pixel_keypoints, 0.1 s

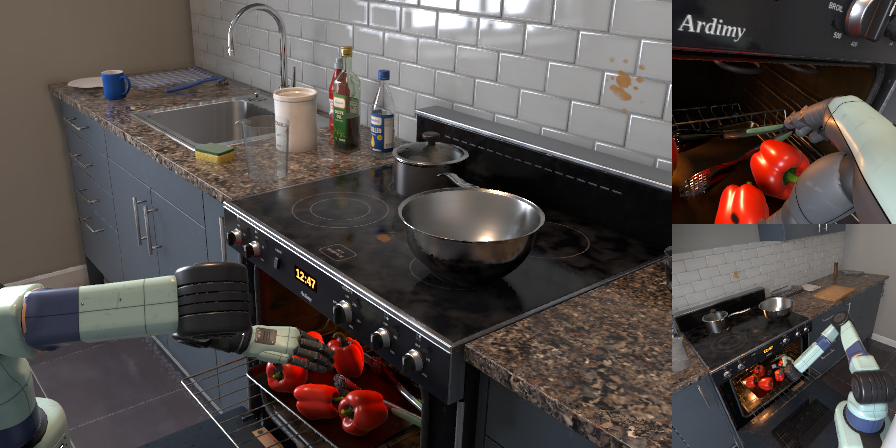R -65 273 1483, 47 62 63, 88 -27 -39, 96, tips 15 -12 123, 21 106 124, 4 106 125, -13 107 122, -28 104 102. Camera 1151, -1 -92 -39

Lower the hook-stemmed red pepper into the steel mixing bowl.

R454659538461713535508696534t500500500i500500500r500500500
